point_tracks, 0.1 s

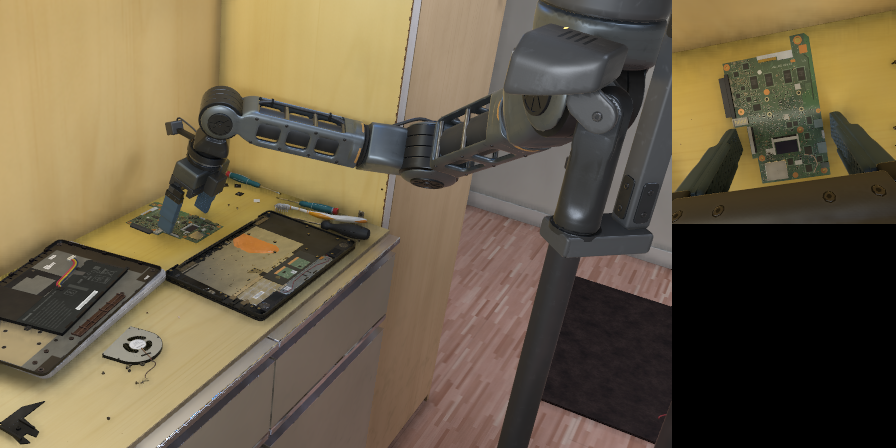R -273 -18 1413, -38 74 56, 48 -36 80, 94. Camera 1467, 10 -88 -46
0: (202.8, 160.8, 1.346)
1: (163.4, 224.3, 1.367)
2: (203.4, 202.2, 1.459)

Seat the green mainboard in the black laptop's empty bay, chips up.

0: (203.0, 161.8, 1.346)
1: (163.4, 225.2, 1.367)
2: (203.4, 202.9, 1.458)
